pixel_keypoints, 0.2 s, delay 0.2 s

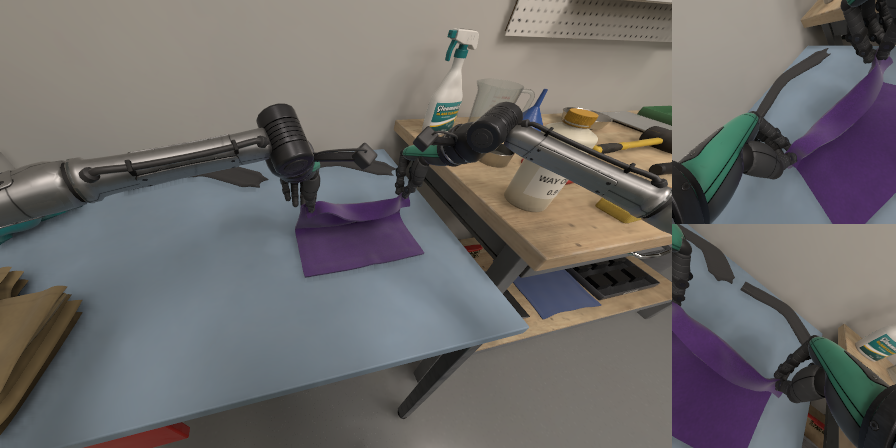R 149 -75 570, -17 70 69, -35 -70 62, 0, tips 12 37 125, 21 51 126, 9 53 126, -13 47 121, -28 49 109. L -55 -41 522, -6 69 72, -2 72 -69, 0, tips 21 -39 124, 21 -56 127, 4 -51 124, -12 -47 121, -27 -49 109. Base. Head -14 30. Camera 1222, 5 -74 -67

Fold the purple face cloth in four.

R591392481573472473568464475t510546473i497474486m496486493r500500500l500501500 L474412473475497466476488469t501459475i497529486m501511494r500500500l500500500 B500500500
